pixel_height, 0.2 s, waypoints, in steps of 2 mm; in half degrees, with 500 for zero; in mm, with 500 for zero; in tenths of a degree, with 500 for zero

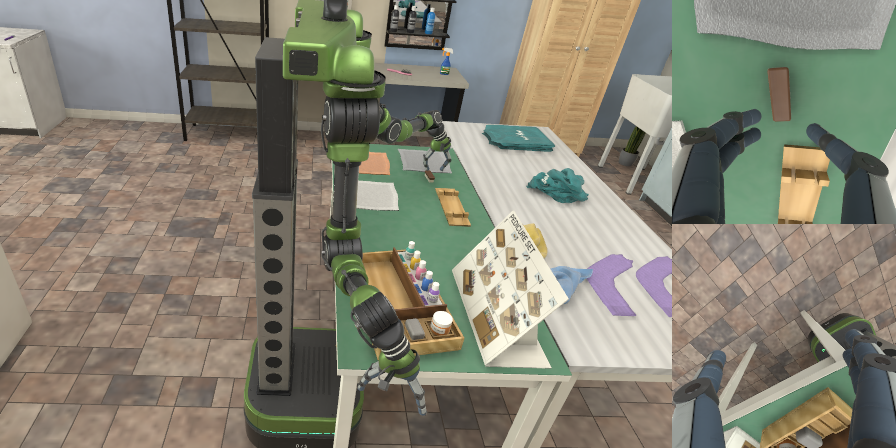R 193 929 691, 0 100 0, -89 0 46, 126, tips 0 -75 146, 12 74 147, -12 74 147. L 524 969 1972, -5 100 0, 100 5 -1, 50, tips 0 34 145, 12 -33 147, -12 -33 147. Base. Camera 1866, 4 56 83, 100 -7 0

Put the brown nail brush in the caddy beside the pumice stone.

R391394468 L431167439500483498501t500500500i500500500m500500500 B500500500
